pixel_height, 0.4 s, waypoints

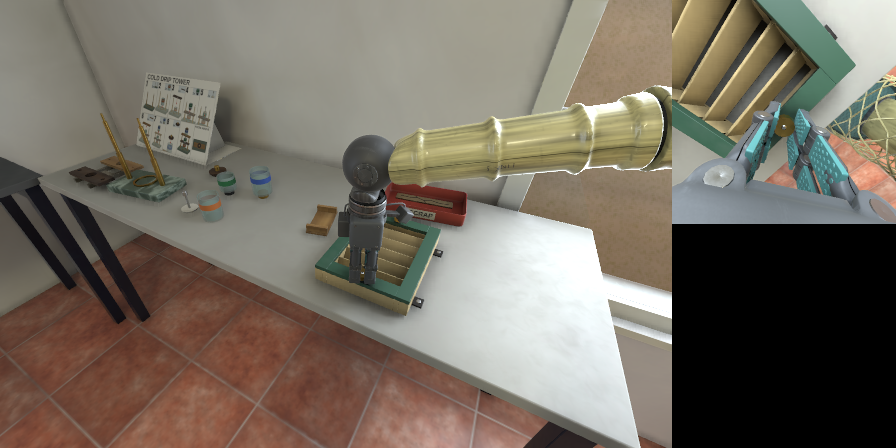R 53 432 435, 0 100 1, -7 1 -100, 21. Base. Camera 497, 0 59 81, 100 0 0

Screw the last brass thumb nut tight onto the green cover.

R361268066500500500515 B500500500
